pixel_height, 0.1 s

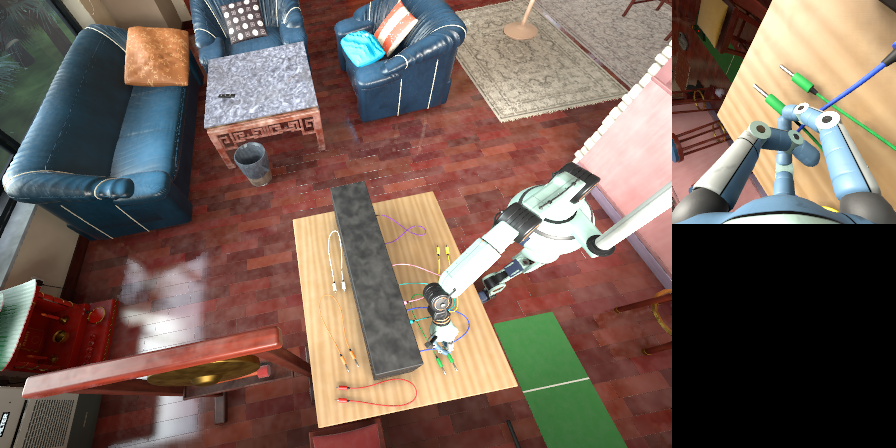R 293 1201 154, 21 80 -57, -26 60 75, 13, tips 0 28 99, 6 3 145, -8 5 146. Base. Camera 1254, -8 86 51, 100 9 0

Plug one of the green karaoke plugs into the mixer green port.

R447351055500500500503t500500500i484499491m518497490 B500500500
